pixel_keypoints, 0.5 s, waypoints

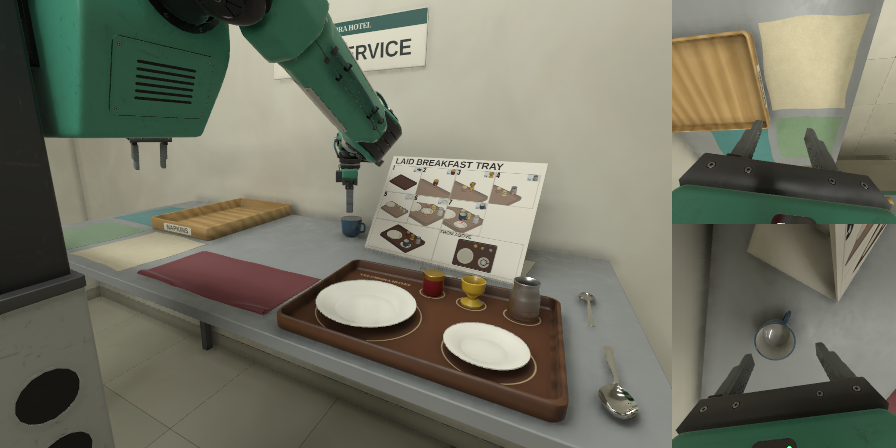R 45 -60 1136, 0 97 24, -5 24 -97, 90. L -552 -177 1038, -18 89 42, -71 17 -68, 62. Base. Camera 335, 0 -97 -25

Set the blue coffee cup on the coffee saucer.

R515419513515469513515478514 L313349500 B500500500
